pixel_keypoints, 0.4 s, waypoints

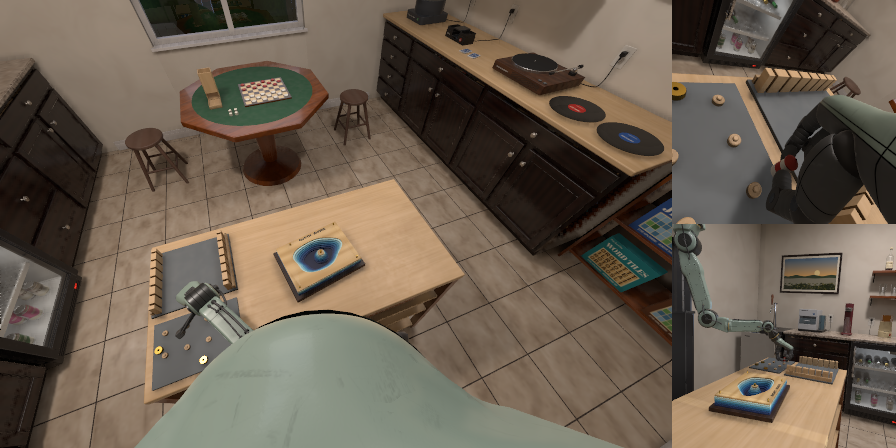R -480 302 906, 0 59 80, -85 -43 31, 4, tips 23 39 128, 25 69 131, 8 54 76, -13 52 67. Base. Camera 954, 0 -59 -80

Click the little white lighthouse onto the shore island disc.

R394571532406594530404592526t502510496i502491495m500500500r500500500 B500500500
